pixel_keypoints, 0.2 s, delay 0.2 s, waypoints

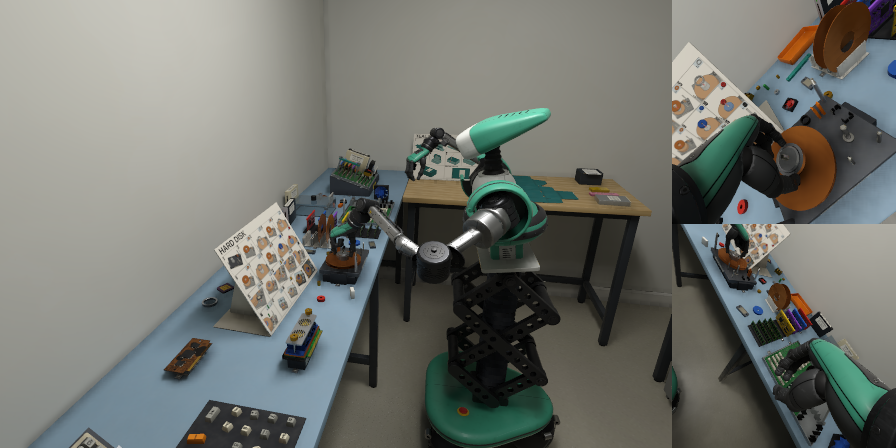R 368 -214 1977, 2 93 36, -95 12 -27, 12, tips 15 34 124, 24 61 125, 6 61 125, -10 40 66, -21 40 59. L 23 104 1567, 3 93 36, 91 12 -40, 31, tips 15 -14 124, 15 -76 125, 6 -44 66, -10 -42 59, -21 -40 53. Base. Camera 762, -2 -93 -37

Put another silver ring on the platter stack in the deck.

R579391500582429501574430499t500500500i500500500m500501500l499500499 L505498500510544503501542499t500494500i501507500m500500501r500501501l500500500 B500500501
